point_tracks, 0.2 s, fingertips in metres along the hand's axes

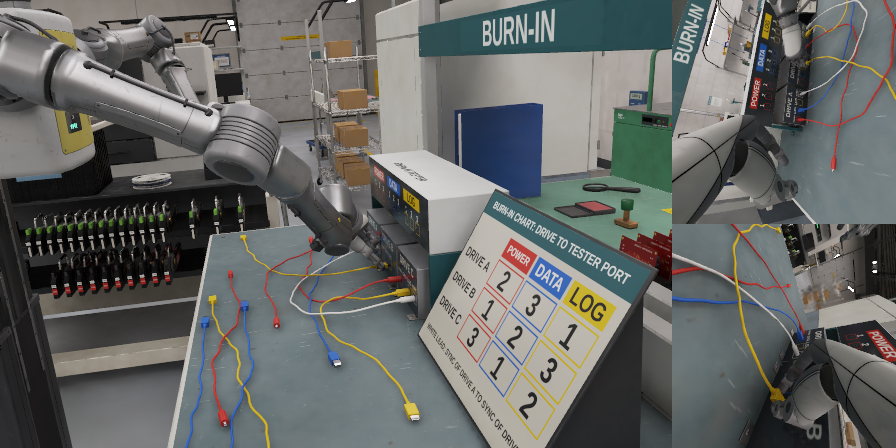R 99 89 1370, 64 71 29, -14 -27 95, 5, tips 16 35 134, 18 62 135, 7 49 67, -11 47 60. L -169 -131 1640, 33 63 70, -88 -7 47, 12, tips 15 -30 134, 17 -71 136, 7 -47 80, -11 -44 71. Base. Camera 523, -7 -96 -28
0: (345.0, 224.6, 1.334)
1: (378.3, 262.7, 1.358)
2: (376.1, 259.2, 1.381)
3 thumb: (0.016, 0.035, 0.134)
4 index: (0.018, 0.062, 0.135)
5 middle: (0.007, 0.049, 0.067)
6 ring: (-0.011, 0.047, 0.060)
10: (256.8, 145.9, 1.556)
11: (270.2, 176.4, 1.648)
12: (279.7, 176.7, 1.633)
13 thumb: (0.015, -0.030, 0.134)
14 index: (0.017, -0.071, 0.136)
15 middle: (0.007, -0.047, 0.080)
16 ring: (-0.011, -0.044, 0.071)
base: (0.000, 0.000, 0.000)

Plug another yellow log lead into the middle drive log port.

0: (346.5, 224.5, 1.335)
1: (379.5, 262.2, 1.361)
2: (377.7, 259.4, 1.380)
3 thumb: (0.012, 0.050, 0.130)
4 index: (0.020, 0.049, 0.130)
5 middle: (0.007, 0.048, 0.068)
6 ring: (-0.011, 0.046, 0.060)
10: (256.8, 145.9, 1.556)
11: (270.3, 176.4, 1.648)
12: (279.7, 176.7, 1.633)
13 thumb: (0.016, -0.030, 0.134)
16 ring: (-0.011, -0.044, 0.070)
